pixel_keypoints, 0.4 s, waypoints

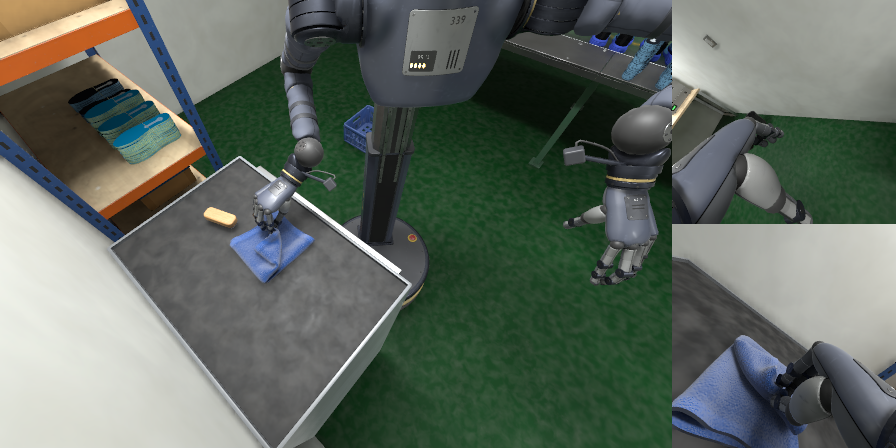R -172 12 809, -25 74 62, -65 35 -68, 2, tips 16 34 124, 22 51 126, 3 50 127, -13 47 122, -27 49 109. L 468 50 577, 3 54 84, -6 -84 54, 96, tips 15 12 123, 21 -106 124, 4 -106 125, -13 -107 122, -28 -104 102. Camera 727, -3 -54 -84

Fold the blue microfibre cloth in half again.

R441453508437505504433507511t505542478i496476487m502485492r500500500l500501500 L794484500
